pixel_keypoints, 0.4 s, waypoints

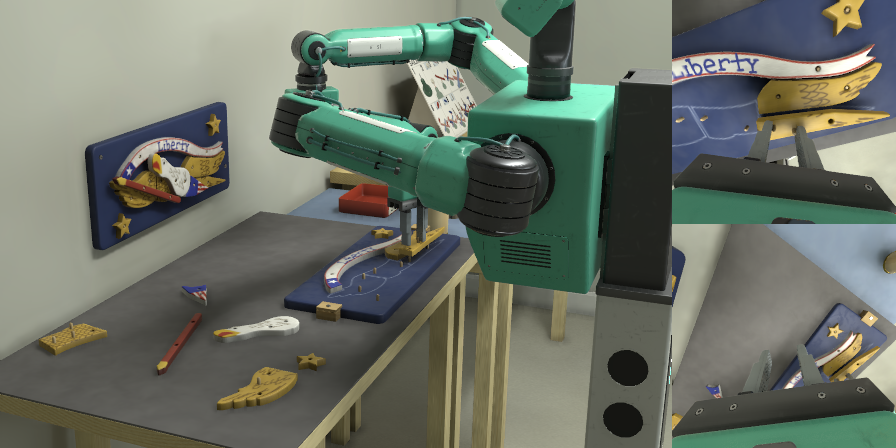R -52 -178 2140, 1 95 30, 95 -10 30, 36. L 164 28 2042, 1 95 30, 78 -20 60, 32. Base. Camera 715, 0 -95 -31

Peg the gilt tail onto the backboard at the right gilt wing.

R475298500464380500488377500 L577444501579524497572526506 B500500500
